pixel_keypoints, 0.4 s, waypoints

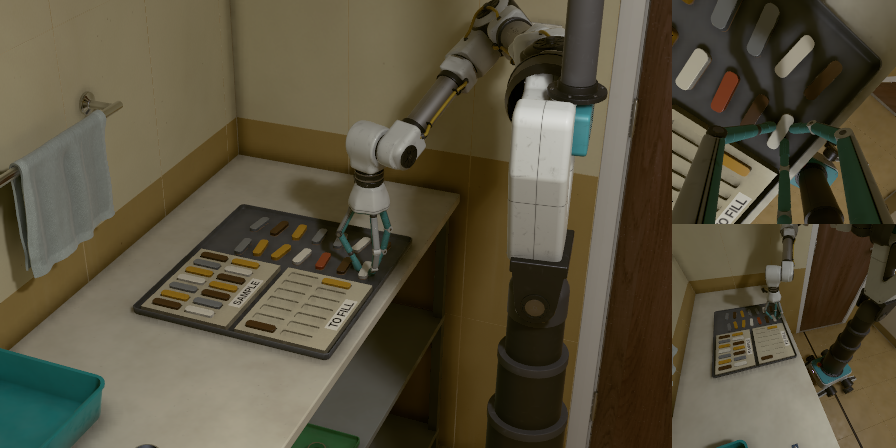R 69 93 2255, 1 88 48, 96 13 -24, 21, tips 0 -20 199, 13 8 198, -13 8 198. Base. Camera 1188, -1 -88 -48

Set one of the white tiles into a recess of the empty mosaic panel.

R531479495525553494536555496t500506499i497496499m503496499 B500500500
